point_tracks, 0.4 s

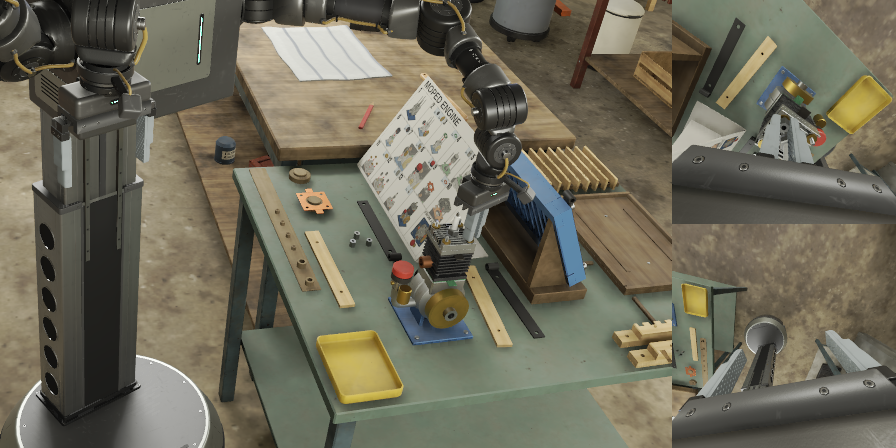R -310 -80 1259, -15 81 57, -71 32 -63, 110. L 271 17 1873, -15 81 57, -73 30 -61, 12. Base. Camera 2086, 15 -81 -57
0: (104.5, 82.9, 1.190)
1: (144.3, 150.0, 1.300)
2: (60.5, 176.8, 1.217)
10: (485.3, 181.3, 1.805)
11: (465.8, 234.0, 1.863)
12: (476.1, 229.1, 1.882)
base: (0.000, 0.000, 0.000)

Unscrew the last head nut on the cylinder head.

0: (104.6, 82.8, 1.190)
1: (144.4, 150.0, 1.299)
2: (60.6, 176.7, 1.217)
10: (485.0, 181.3, 1.805)
11: (471.3, 238.3, 1.854)
12: (469.9, 224.8, 1.892)
